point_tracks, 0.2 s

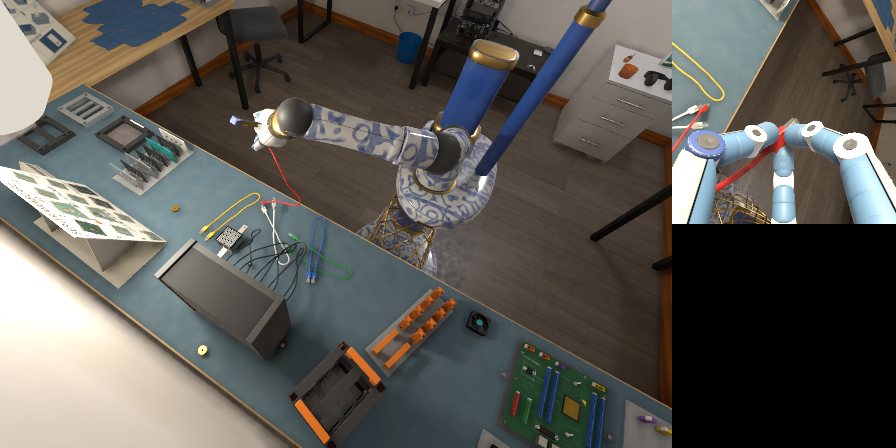R -201 -245 839, -47 -13 87, 50 -86 15, 9, tips 0 -14 145, 8 4 144, -13 7 145. Base. Camera 953, 7 -52 -85
0: (274.5, 126.2, 0.735)
1: (258.2, 137.1, 0.837)
2: (263.9, 128.3, 0.841)
3: (0.000, -0.014, 0.145)
4: (0.008, 0.004, 0.144)
5: (-0.013, 0.007, 0.145)
base: (0.000, 0.000, 0.000)

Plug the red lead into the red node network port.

0: (275.0, 115.2, 0.702)
1: (256.6, 127.4, 0.802)
2: (260.1, 120.9, 0.805)
3: (-0.001, -0.005, 0.141)
4: (0.000, 0.000, 0.139)
5: (-0.002, -0.002, 0.139)
